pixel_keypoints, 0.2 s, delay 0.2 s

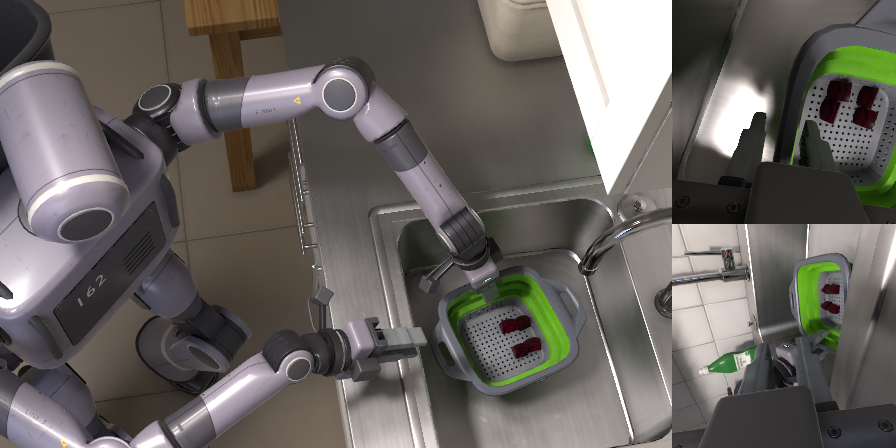R 115 180 1583, 87 -4 48, -36 60 71, 24. L 260 107 1825, 30 47 83, 39 73 -56, 34. Camera 2480, 1 -45 -89

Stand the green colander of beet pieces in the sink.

R506687500 L634541496656608494638565498
